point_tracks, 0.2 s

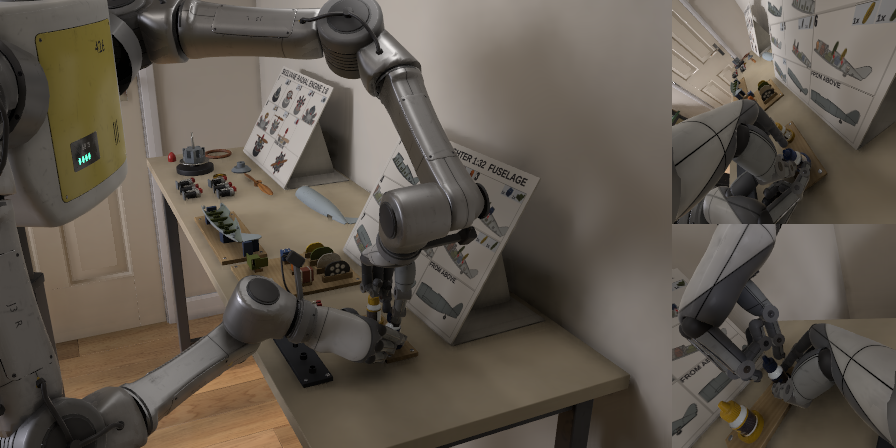R 87 178 1089, 59 22 78, 74 24 -63, 8, tips 16 33 134, 18 67 135, 7 48 68, -11 46 60. L 88 137 1080, 2 93 37, 30 35 -89, 13, tips 15 -30 134, 16 -72 135, 6 -47 80, -11 -44 71. Base. Camera 597, -2 -93 -37
0: (346.3, 326.9, 0.996)
1: (382.7, 331.3, 1.098)
2: (396.7, 337.5, 1.080)
3: (0.016, 0.033, 0.134)
4: (0.018, 0.067, 0.135)
5: (0.007, 0.048, 0.068)
6: (-0.011, 0.046, 0.060)
10: (391.6, 240.3, 1.035)
11: (394.6, 314.8, 1.065)
12: (386.9, 305.1, 1.094)
13: (0.015, -0.030, 0.134)
14: (0.016, -0.072, 0.135)
15: (0.006, -0.047, 0.080)
16: (-0.011, -0.044, 0.071)
base: (0.000, 0.000, 0.000)

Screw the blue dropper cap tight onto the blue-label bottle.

0: (346.6, 328.3, 0.995)
1: (385.2, 333.8, 1.095)
2: (395.1, 338.1, 1.082)
3: (0.019, 0.054, 0.127)
4: (0.021, 0.047, 0.127)
6: (-0.011, 0.045, 0.061)
10: (391.7, 240.7, 1.036)
11: (398.5, 314.0, 1.069)
12: (382.9, 306.9, 1.091)
13: (0.016, -0.030, 0.134)
15: (0.006, -0.046, 0.080)
16: (-0.011, -0.043, 0.071)
